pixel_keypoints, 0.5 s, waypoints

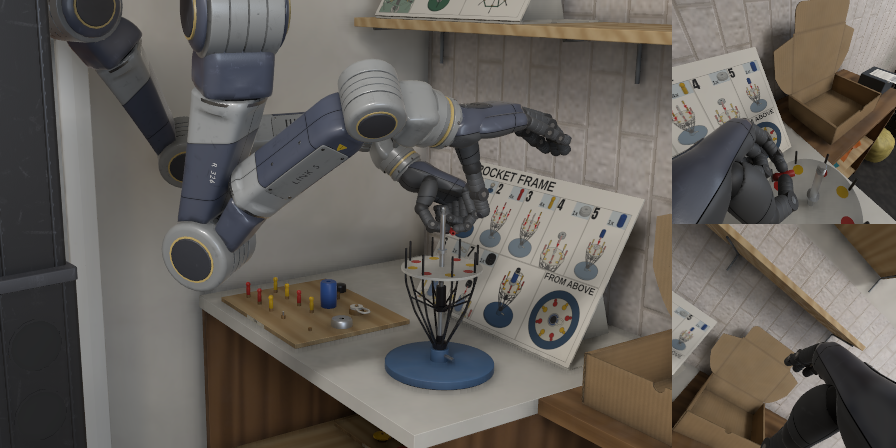R 216 -58 1146, 50 73 47, 72 -65 24, 96, tips 15 -12 123, 21 106 124, 4 106 125, -13 107 122, -28 104 102. L 187 20 1514, 11 93 -35, -98 5 -18, 0, tips 18 -36 106, 19 -54 108, 7 -44 69, -9 -41 61, -22 -40 55. Base. Camera 597, 0 -97 -24

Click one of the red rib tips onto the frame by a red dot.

R634311500 L603406496608510499620509499t500498499i500502499m500500500r500500500l500500500 B500500500
